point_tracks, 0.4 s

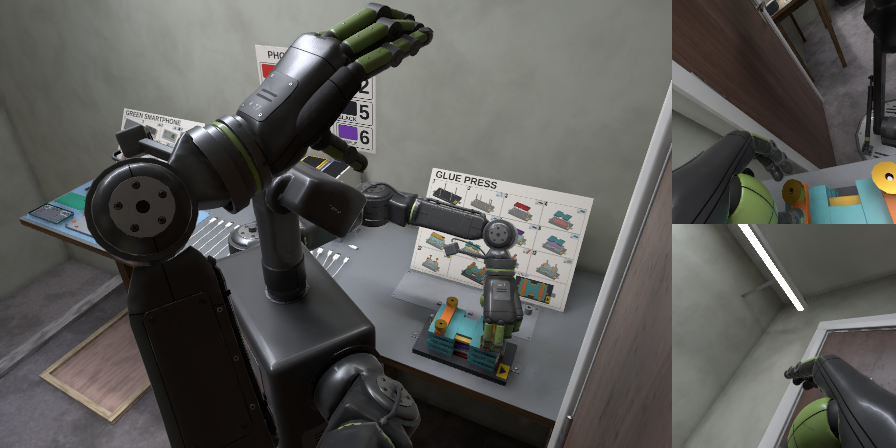R 36 -110 433, 73 -2 68, 28 -90 -33, 96, tips 15 -12 123, 21 106 124, 4 106 125, -13 107 122, -28 104 102. L 330 243 1058, 5 83 56, 12 -56 82, 37, tips 15 -21 124, 23 -73 125, 6 -72 125, -10 -41 66, -21 -39 59. Base. Camera 920, -4 -83 -55
0: (262.3, 72.7, 0.351)
1: (355.8, 160.1, 0.452)
2: (396.7, 31.0, 0.413)
3: (0.015, -0.012, 0.123)
4: (0.021, 0.106, 0.124)
5: (0.004, 0.106, 0.125)
6: (-0.013, 0.107, 0.122)
7: (-0.028, 0.104, 0.102)
10: (494.9, 294.0, 0.991)
11: (485.5, 325.6, 1.081)
12: (489.1, 345.2, 1.035)
13: (0.015, -0.021, 0.124)
14: (0.023, -0.073, 0.125)
15: (0.006, -0.072, 0.125)
16: (-0.010, -0.041, 0.066)
17: (-0.021, -0.039, 0.059)
base: (0.000, 0.000, 0.000)

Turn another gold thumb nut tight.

0: (262.0, 72.6, 0.352)
1: (355.7, 159.9, 0.452)
2: (396.4, 30.8, 0.414)
10: (486.7, 279.0, 0.979)
11: (472.0, 312.7, 1.069)
12: (486.7, 330.8, 1.024)
15: (0.007, -0.073, 0.125)
16: (-0.010, -0.040, 0.066)
